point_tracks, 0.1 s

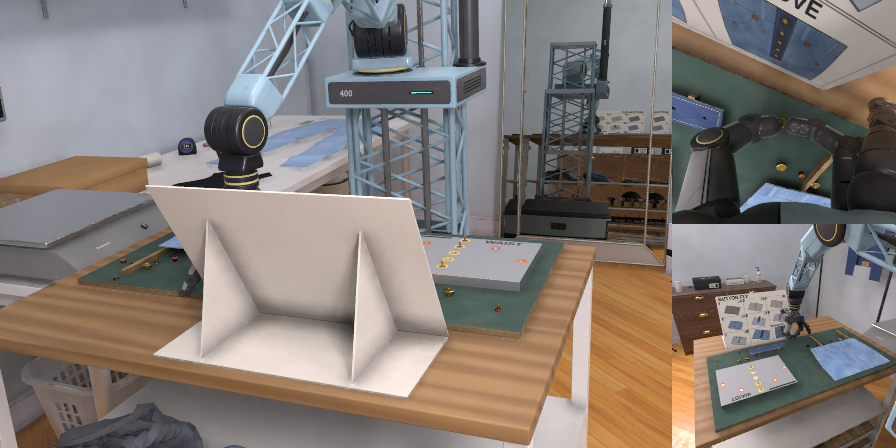R -152 105 1365, 7 96 29, -100 4 9, 5, tips 0 -16 158, 30 113 166, 0 12 160, -30 113 166. Base. Camera 520, -7 -95 -29
0: (244.6, 217.6, 1.330)
1: (257.9, 280.9, 1.363)
2: (244.6, 281.3, 1.366)
3: (0.000, -0.016, 0.158)
4: (0.030, 0.113, 0.166)
5: (0.000, 0.012, 0.160)
6: (-0.030, 0.113, 0.166)
base: (0.000, 0.000, 0.000)

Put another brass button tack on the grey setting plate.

0: (246.2, 210.9, 1.328)
1: (258.3, 274.5, 1.361)
2: (247.4, 274.9, 1.363)
3: (0.000, -0.013, 0.157)
4: (0.030, 0.105, 0.171)
5: (0.000, 0.007, 0.158)
6: (-0.030, 0.105, 0.171)
